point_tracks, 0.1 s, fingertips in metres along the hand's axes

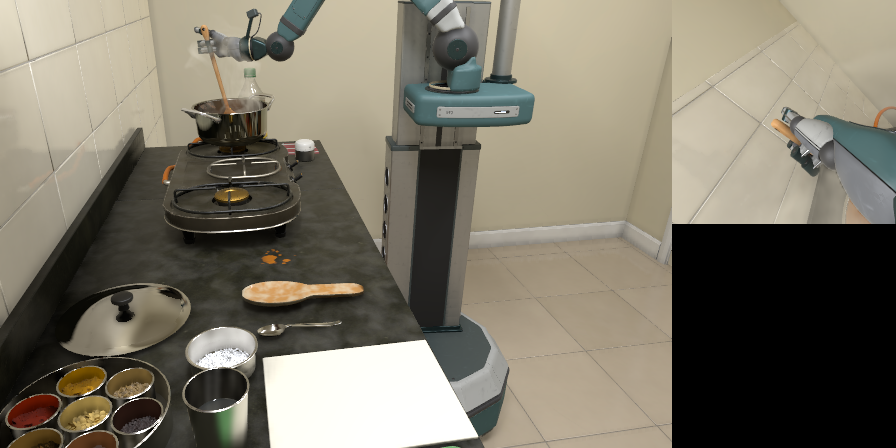R -384 -465 1395, -87 21 -45, -49 -24 84, 0, tips 59 99 79, 23 46 56, 5 45 54. Base. Camera 1343, 0 -91 -41
0: (232.6, 43.4, 1.449)
1: (190.0, 46.1, 1.386)
2: (188.0, 46.4, 1.403)
3 thumb: (0.059, 0.099, 0.079)
4 index: (0.023, 0.046, 0.056)
5 middle: (0.005, 0.045, 0.054)
base: (0.000, 0.000, 0.000)

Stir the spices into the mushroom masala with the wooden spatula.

0: (222.8, 44.6, 1.415)
1: (179.8, 48.0, 1.348)
2: (177.5, 48.4, 1.364)
3 thumb: (0.057, 0.099, 0.078)
4 index: (0.023, 0.049, 0.055)
5 middle: (0.005, 0.048, 0.052)
